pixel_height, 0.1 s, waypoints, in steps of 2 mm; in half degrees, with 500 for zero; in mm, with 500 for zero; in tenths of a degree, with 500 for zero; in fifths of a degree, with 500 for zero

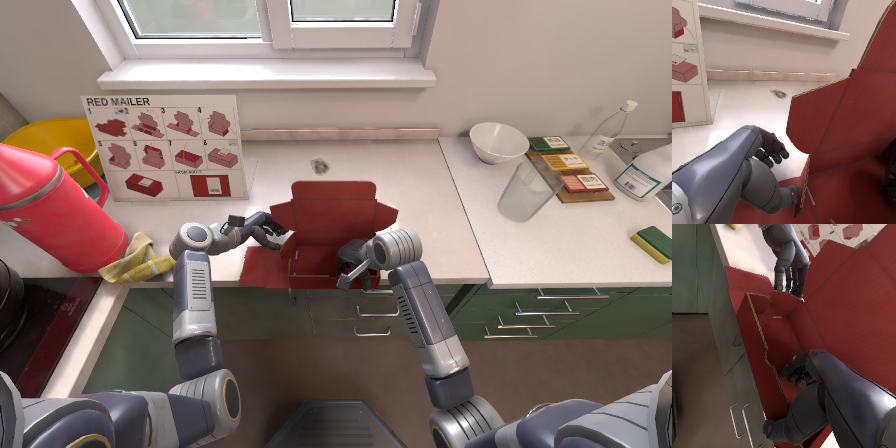R 48 645 340, 10 99 -8, -61 13 78, 63, tips 17 6 124, 20 85 125, 4 84 125, -12 81 121, -27 83 110. L -144 630 443, 69 73 -1, -1 0 -100, 39, tips 14 -20 124, 21 -74 125, 4 -74 125, -12 -74 122, -28 -76 109. Base. Head 0 52. Camera 1467, 0 79 62, 100 0 0

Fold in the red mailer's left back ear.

R355277406496500497499t498504500i500502501m500500500l500500500 L289236424500501467501t501501500i500500500m500500500r500500500l500500500 B500500500 E497500
